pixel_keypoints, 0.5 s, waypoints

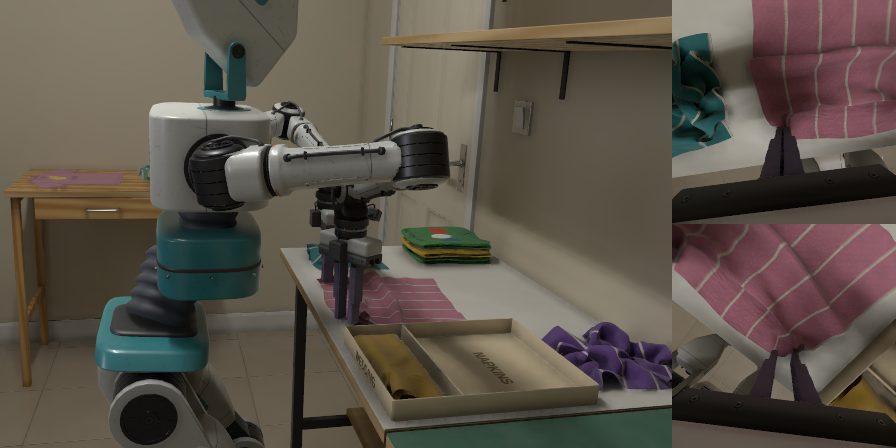R 22 183 1376, -4 97 23, 72 19 -67, 25. L -21 122 1610, -5 97 23, 22 24 -95, 2. Base. Camera 513, 5 -97 -23

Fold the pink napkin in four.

R513548503503629503519638503 L492502500491577502489574498 B500500500
